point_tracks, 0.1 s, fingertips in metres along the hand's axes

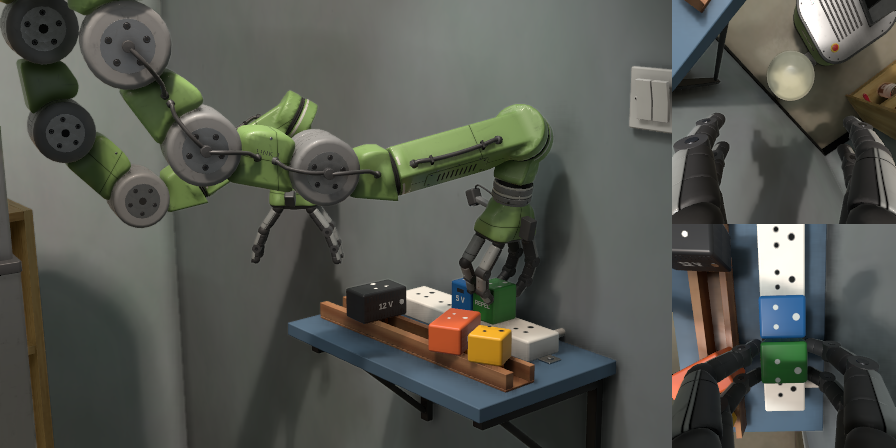R 247 98 1739, -10 91 40, 80 -17 57, 44, tips 19 -30 145, 18 30 146, -18 30 146, -18 -30 145. L -70 55 2044, 2 97 24, -99 -1 11, 126, tips 18 74 147, 18 -74 147, -18 -74 147, -18 74 147. Base. Camera 614, -2 -97 -25
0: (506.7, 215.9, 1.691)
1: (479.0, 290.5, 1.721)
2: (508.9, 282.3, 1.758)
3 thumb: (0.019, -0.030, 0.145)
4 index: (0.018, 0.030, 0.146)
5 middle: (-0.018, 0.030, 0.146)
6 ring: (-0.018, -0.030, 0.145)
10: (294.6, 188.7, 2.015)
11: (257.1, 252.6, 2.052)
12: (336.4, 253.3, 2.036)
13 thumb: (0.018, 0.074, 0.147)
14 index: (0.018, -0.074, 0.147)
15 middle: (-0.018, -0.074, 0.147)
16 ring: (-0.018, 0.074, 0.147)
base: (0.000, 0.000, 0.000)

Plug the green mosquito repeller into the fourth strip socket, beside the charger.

0: (506.5, 215.6, 1.691)
1: (482.1, 289.2, 1.725)
2: (505.2, 282.9, 1.754)
3 thumb: (0.019, -0.012, 0.140)
4 index: (0.018, 0.003, 0.136)
5 middle: (-0.018, 0.003, 0.136)
6 ring: (-0.018, -0.004, 0.136)
10: (294.4, 188.6, 2.015)
11: (256.9, 252.4, 2.052)
12: (336.2, 253.2, 2.035)
